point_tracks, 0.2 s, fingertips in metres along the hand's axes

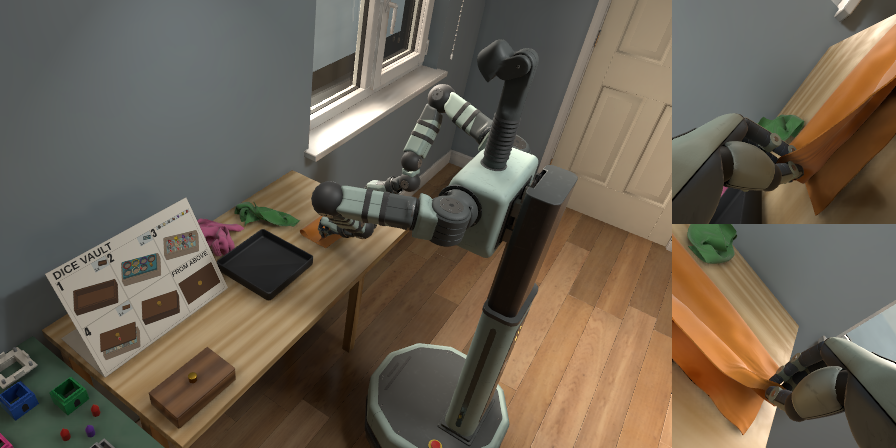R 115 -78 1970, -29 67 69, -76 -59 25, 0, tips 14 36 103, 17 48 105, 3 46 105, -11 43 102. L -35 31 1819, -35 55 76, 65 73 -23, 0, tips 13 -35 105, 21 -42 105, 2 -37 105, -9 -36 47. Base. Camera 1194, 8 -78 -62
0: (378.5, 177.3, 1.888)
1: (369.2, 203.0, 1.968)
2: (364.9, 199.8, 1.973)
3 thumb: (0.014, 0.036, 0.103)
4 index: (0.017, 0.048, 0.105)
5 middle: (0.003, 0.046, 0.105)
6 ring: (-0.011, 0.043, 0.102)
10: (337.2, 212.1, 1.728)
11: (326.3, 234.6, 1.816)
12: (322.4, 230.2, 1.821)
13 thumb: (0.013, -0.035, 0.105)
14 index: (0.021, -0.042, 0.105)
15 middle: (0.002, -0.037, 0.105)
16 ring: (-0.009, -0.036, 0.047)
base: (0.000, 0.000, 0.000)

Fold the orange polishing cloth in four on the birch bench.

0: (378.7, 177.6, 1.888)
1: (369.2, 203.2, 1.968)
2: (364.9, 199.9, 1.973)
3 thumb: (0.015, 0.047, 0.098)
4 index: (0.017, 0.038, 0.101)
5 middle: (0.003, 0.042, 0.103)
10: (337.1, 212.4, 1.728)
11: (326.2, 234.9, 1.817)
12: (322.4, 230.5, 1.821)
13 thumb: (0.014, -0.051, 0.098)
14 index: (0.017, -0.032, 0.101)
15 middle: (0.004, -0.031, 0.101)
